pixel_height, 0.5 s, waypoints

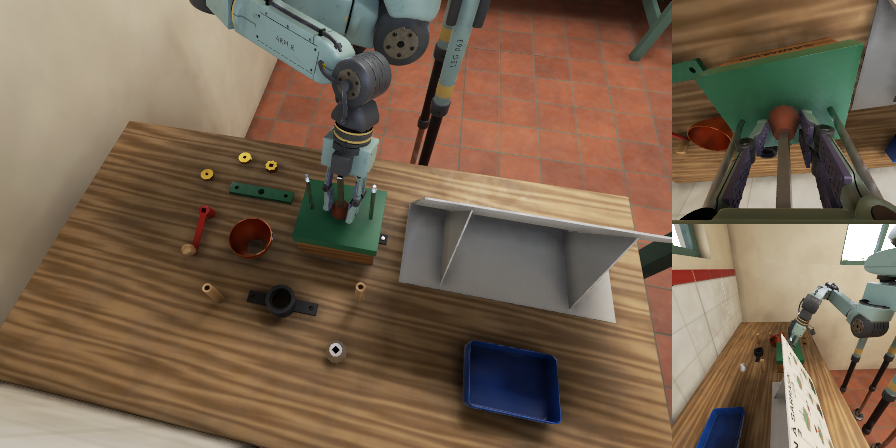R -5 607 358, -14 93 -34, 92 0 -39, 39. Base. Camera 725, -2 89 46, 100 2 0

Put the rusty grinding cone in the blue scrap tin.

R341161266500492500494 B500500500
